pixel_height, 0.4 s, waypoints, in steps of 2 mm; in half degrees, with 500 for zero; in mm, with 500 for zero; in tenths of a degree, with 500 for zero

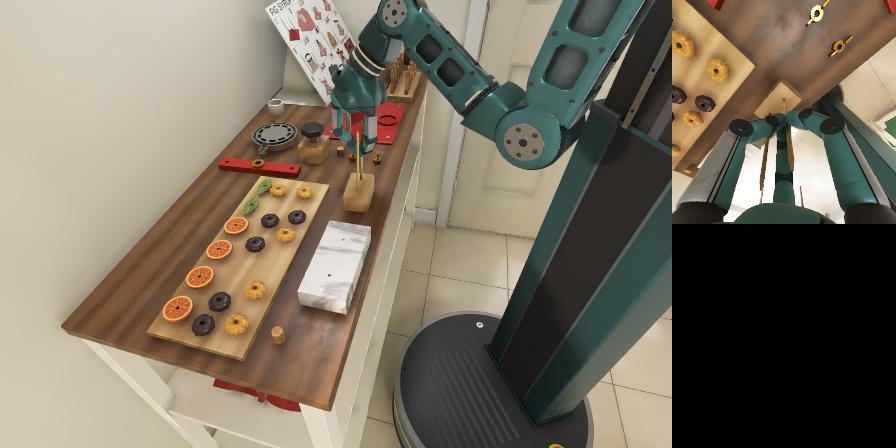R 21 399 639, 0 100 1, 100 0 -4, 0, tips 0 -5 152, 10 6 152, -6 3 152. Base. Camera 1356, -5 69 73, 100 7 0

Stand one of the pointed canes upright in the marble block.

R357125503t500509495i487492492m513493492
